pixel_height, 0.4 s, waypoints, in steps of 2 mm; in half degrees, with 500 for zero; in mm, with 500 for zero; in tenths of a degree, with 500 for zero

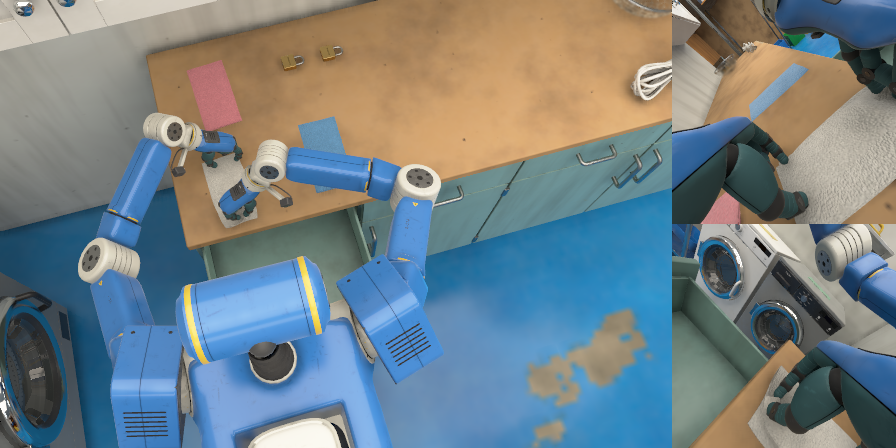R -237 1433 549, -1 100 0, -93 -1 -37, 1, tips 15 34 123, 17 56 125, 7 44 64. L -283 1432 696, -1 100 -1, -95 -1 -32, 27, tips 15 -18 124, 15 -75 125, 7 -44 74. Base. Camera 2302, 0 94 34, 100 0 0

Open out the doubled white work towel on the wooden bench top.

R240214434500500500499t501504499i500496499m500500500 L225161431500500501497t500497500i500503500m500500499 B500500500
